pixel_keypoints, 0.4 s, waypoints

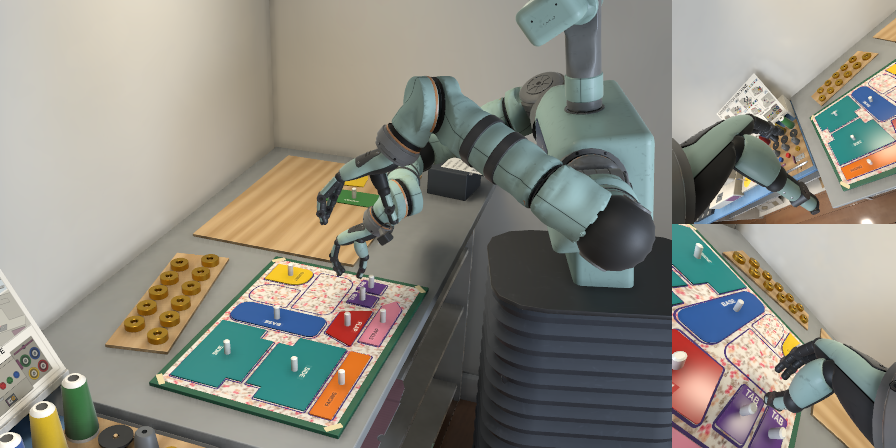R 28 96 1643, -1 90 43, -91 -18 36, 27, tips 12 19 105, 20 59 105, 5 59 106. L 34 -11 1178, 0 90 44, 99 5 -10, 81, tips 13 10 103, 18 -89 104, 3 -90 105. Base. Camera 885, 0 -90 -44

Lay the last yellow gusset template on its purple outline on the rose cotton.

R515443583524522579504513583t500500500i500500500m500500500 L523372500 B500500500
